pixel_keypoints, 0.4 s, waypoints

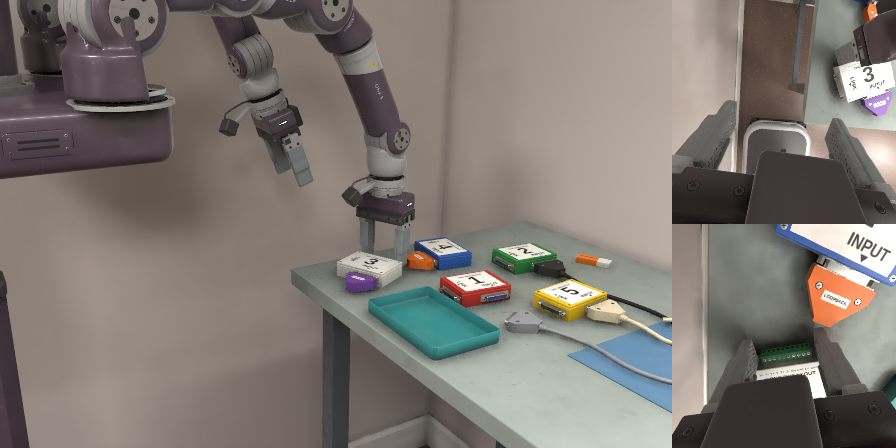R 88 58 1248, -1 95 32, 82 19 -54, 60. L -80 -97 1257, 30 85 44, 44 29 -85, 94. Camera 471, 1 -95 -31

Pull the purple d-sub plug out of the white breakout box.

R549461502528546502565561502 L434332500
